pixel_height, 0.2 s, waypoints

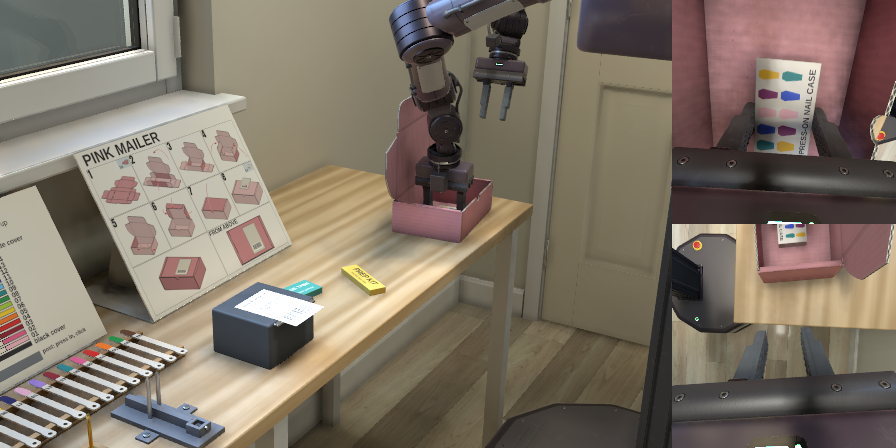R 355 529 2059, -18 91 -38, -91 0 42, 34. L 232 694 1854, 6 99 14, 91 0 -42, 57. Base. Camera 713, 0 36 93, 100 -1 0

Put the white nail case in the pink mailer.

R492113184500500500500 L443214018500500500515 B500500500
